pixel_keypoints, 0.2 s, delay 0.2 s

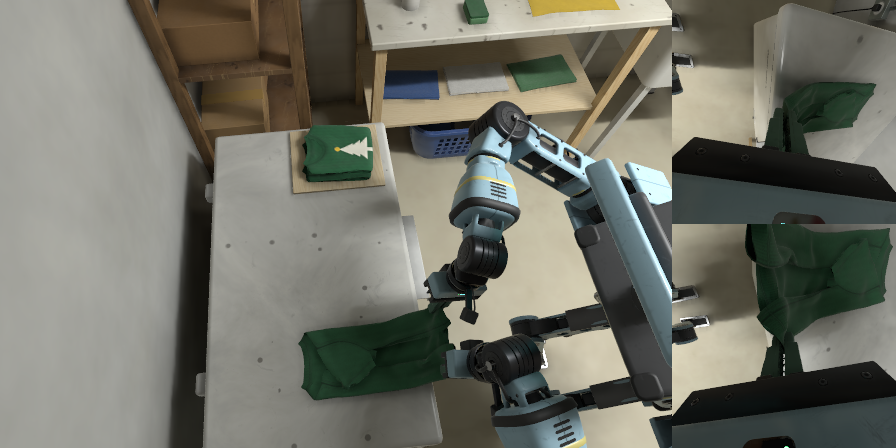R 219 182 1008, -24 58 78, -95 2 -31, 4. L 232 299 942, -28 37 89, -96 -12 -25, 5. Base. Camera 1940, -3 -48 -88

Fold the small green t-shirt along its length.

R615579482601619485593620488 L636706480606714488615715484
